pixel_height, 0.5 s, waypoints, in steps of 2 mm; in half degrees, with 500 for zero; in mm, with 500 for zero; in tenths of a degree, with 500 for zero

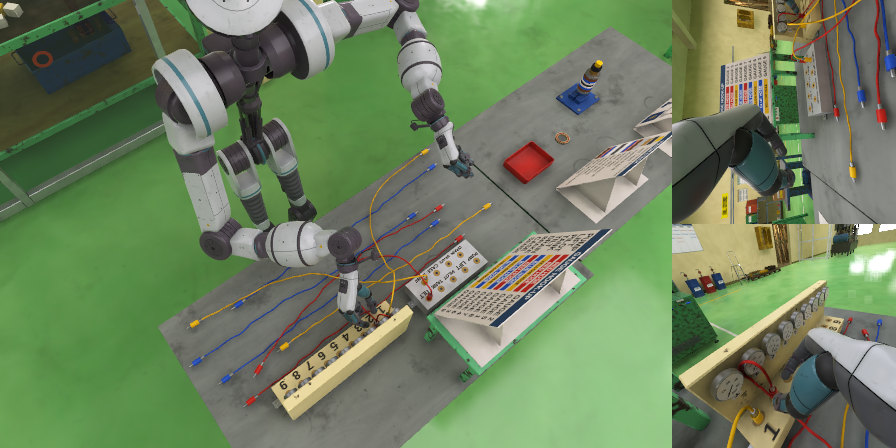R 95 1475 485, 54 79 -27, -52 6 -85, 14, tips 22 34 153, 23 82 155, 9 55 93. L 439 1355 958, 79 60 -13, 12 7 99, 14, tips 21 -34 153, 23 -82 154, 9 -54 93. Base. Camera 1580, 0 88 48, 100 0 0

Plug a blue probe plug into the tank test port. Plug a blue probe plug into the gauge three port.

R334294085494473548501t500500500i500500500m500500500 L463173107500473500501t501501500i500499500m500500500 B500500500
